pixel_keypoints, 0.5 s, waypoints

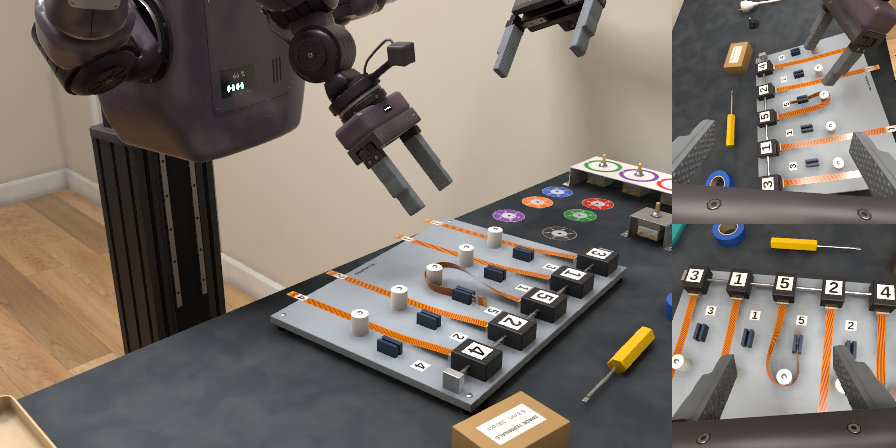R 110 -40 942, 60 80 0, -48 37 -80, 79. L 257 -213 990, -37 87 -34, -59 6 80, 110. Camera 485, -3 -92 -39

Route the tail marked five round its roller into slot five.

R505318518586403530548454502 L726144500662265500743229500
